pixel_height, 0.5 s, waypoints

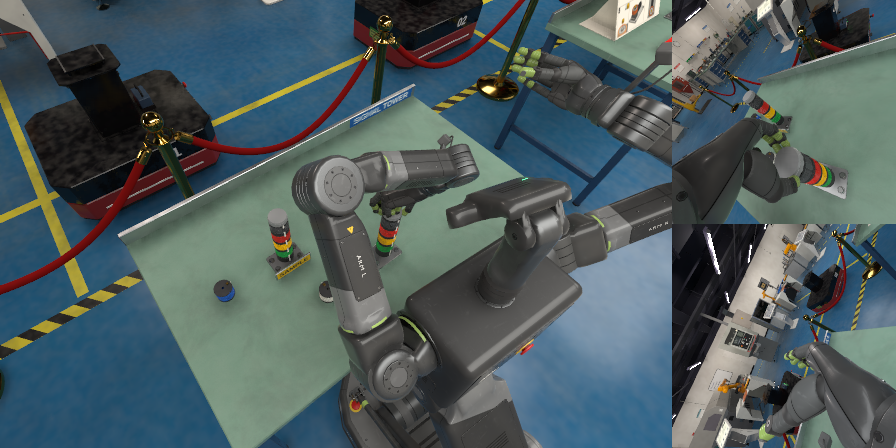R 361 408 646, -93 -7 36, 33 27 91, 96, tips 15 -12 123, 21 106 124, 4 106 125, -13 107 122, -28 104 102. L 150 749 549, 0 100 0, 99 0 -16, 42, tips 16 -18 124, 24 -75 125, 6 -75 124, -9 -40 62, -21 -40 56. Base. Camera 970, 1 83 56, 100 -1 0

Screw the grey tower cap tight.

R523062563500500500500t500500500 L392209221500624500485t500476494i499512498m500511498r499500496l500500496 B500500500
